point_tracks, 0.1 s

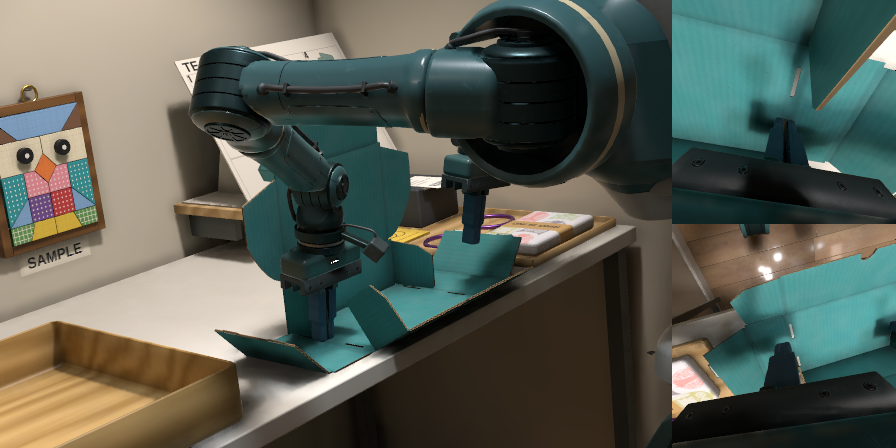R 200 16 1587, -7 97 23, -68 12 -72, 0. L -18 145 1471, 2 95 32, -68 25 -69, 4. Base. Camera 1273, -12 -97 -23
0: (478.3, 154.0, 1.560)
1: (474.4, 233.3, 1.594)
2: (466.4, 235.0, 1.580)
10: (320.0, 246.8, 1.433)
11: (315.9, 331.9, 1.463)
12: (328.1, 326.4, 1.480)
base: (0.000, 0.000, 0.000)

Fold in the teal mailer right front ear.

0: (476.7, 142.1, 1.521)
1: (474.3, 220.8, 1.566)
2: (466.3, 223.8, 1.552)
10: (321.3, 254.5, 1.435)
11: (318.3, 339.2, 1.466)
12: (330.2, 333.6, 1.482)
